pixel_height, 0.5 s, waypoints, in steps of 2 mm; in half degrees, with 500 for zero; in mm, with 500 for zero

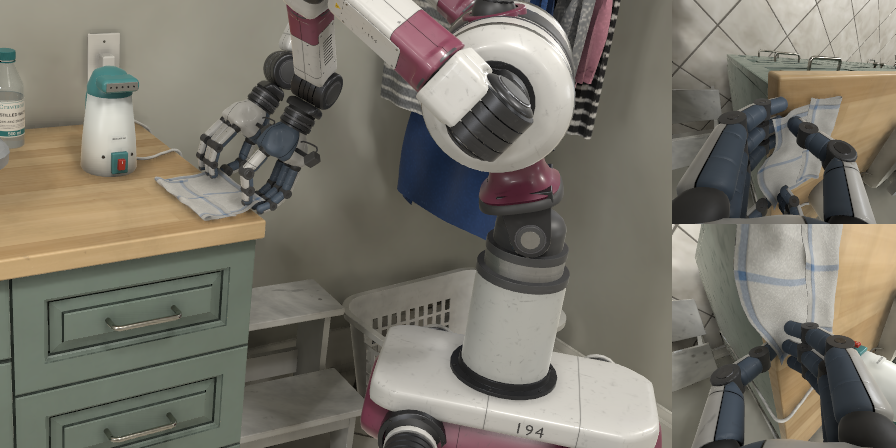R -167 659 1787, -50 80 -33, -67 -60 -44, 2, tips 0 -14 145, 23 9 147, 0 5 147, -23 10 147. L -80 661 1655, -40 88 -26, -74 -47 -49, 2, tips 0 13 145, 23 -6 147, 0 -7 147, -23 -6 147. Camera 1482, 4 39 92, 99 -10 0

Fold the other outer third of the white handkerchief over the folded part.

R210161419508500487498t500504500i500491500m500495499r500491500 L250191418507500489498t500492500i500505500m500507500r500506500
